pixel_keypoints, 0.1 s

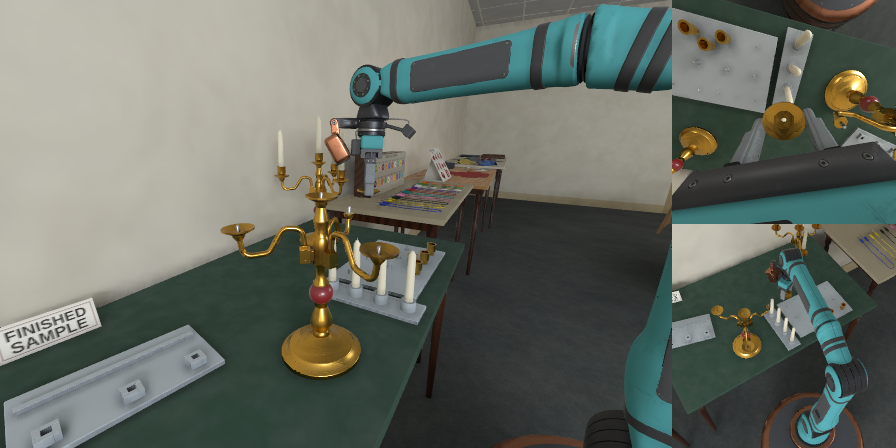R 78 -85 737, -2 97 26, -6 25 -97, 54. Base. Camera 411, 1 -96 -28

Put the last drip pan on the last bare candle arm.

R522340411520424410520428415 B500500500
